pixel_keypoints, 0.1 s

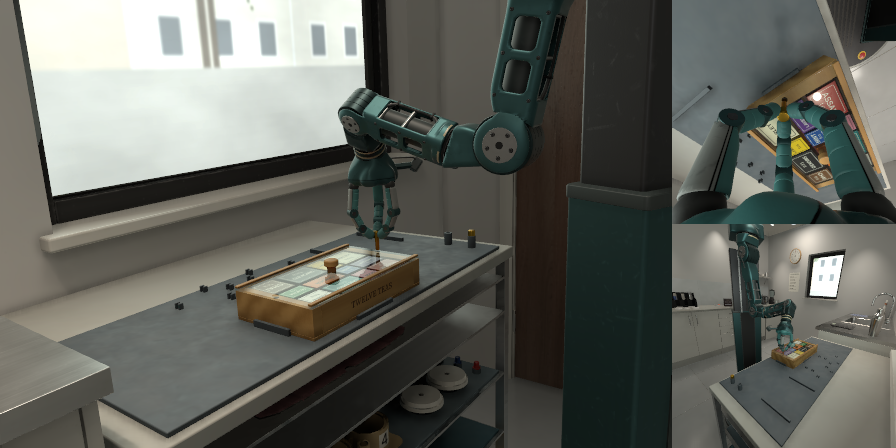R 79 13 1144, 8 97 22, -23 23 -95, 10, tips 0 -14 152, 11 6 152, -11 6 152. Base. Camera 381, -6 -97 -22

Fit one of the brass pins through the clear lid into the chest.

R535420501540509497538513505t500514493i482489488m517489489 B500500500
